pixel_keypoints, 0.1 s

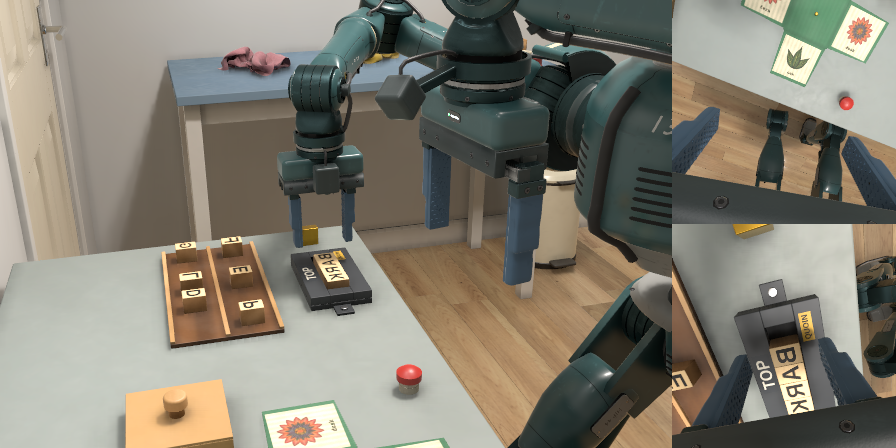R -19 15 1102, 3 92 39, 97 -12 21, 60. L 114 12 643, 2 92 39, -40 -35 85, 110. Base. Camera 502, -2 -92 -39

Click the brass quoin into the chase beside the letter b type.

R477368520451493519508483519 L644307500 B500500500
